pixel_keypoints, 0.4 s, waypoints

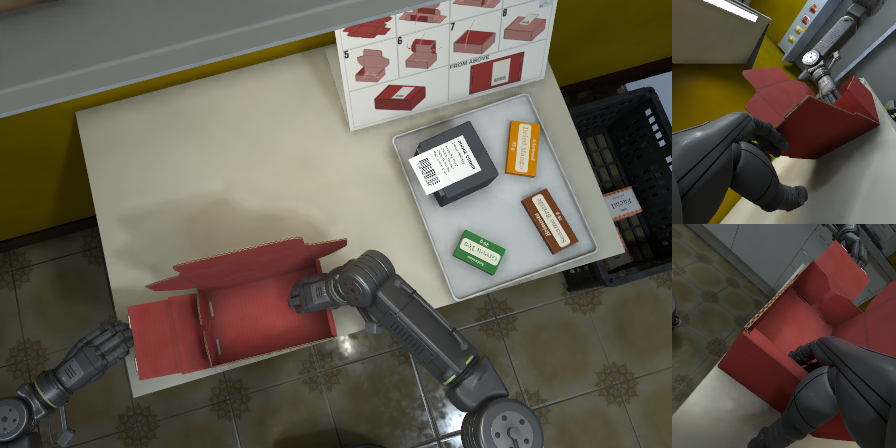R -24 147 1023, 11 18 98, -97 21 8, 81, tips 13 -10 103, 18 89 104, 3 90 105, -11 90 103, -23 86 87. L -368 217 966, 52 -27 81, -56 60 57, 43, tips 13 -14 104, 18 -69 106, 4 -71 105, -10 -71 102, -23 -72 91. Base. Camera 1052, 0 -21 -98

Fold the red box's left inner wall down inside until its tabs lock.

R476612507511608505463623506t500500500i500500500m500505501r500500500l500500500 L244712475306680473321659462t500505500i500499500m500501500r500500500l500500500 B500500500
